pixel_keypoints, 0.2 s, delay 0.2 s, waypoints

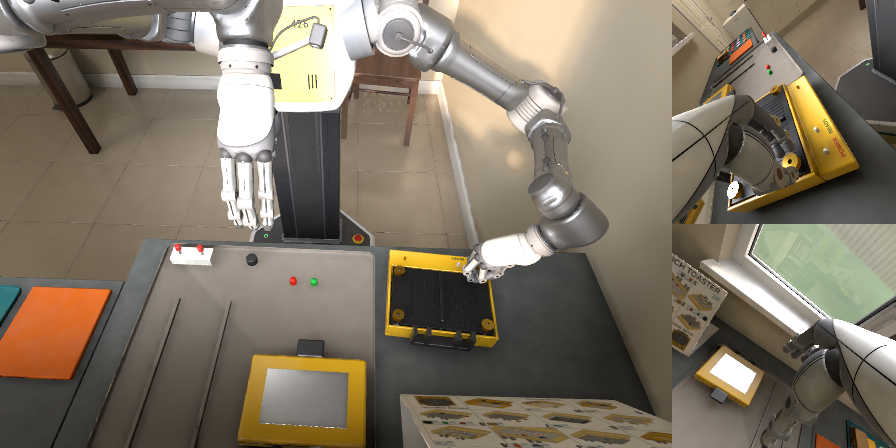R -94 -52 553, 0 64 77, -4 77 -64, 104, tips 9 -10 133, 25 112 135, 7 113 135, -11 113 131. L 327 112 890, 0 63 77, 100 0 0, 20, tips 15 -31 134, 26 -66 136, 7 -67 135, -11 -45 63. Base. Camera 836, 0 -64 -77

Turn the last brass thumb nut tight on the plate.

R418333501438398500424494500 L662524500650562513640583486t499502500i500494500m500495500r500501506 B500500500
